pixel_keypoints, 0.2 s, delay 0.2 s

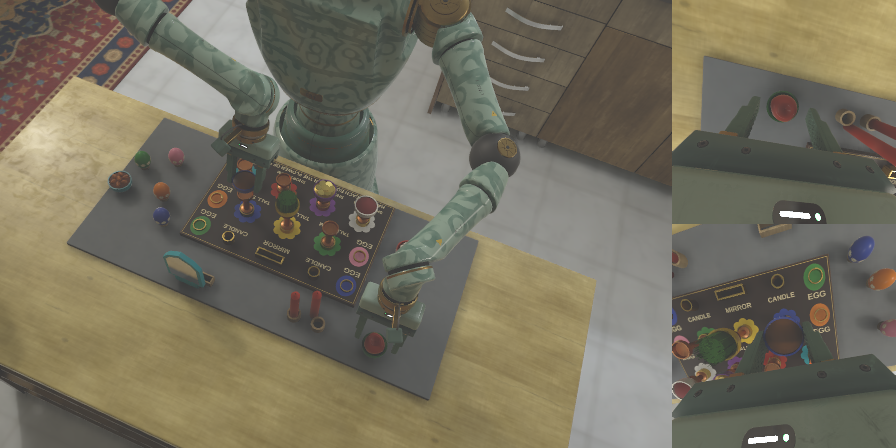R -188 -89 1151, -19 70 69, -92 -37 12, 50. L 80 221 1072, -20 70 69, -92 -37 12, 65. Base. Camera 1096, 9 -51 -86

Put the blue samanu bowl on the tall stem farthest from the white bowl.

R412370508422448508395432507 L555619518 B500500500
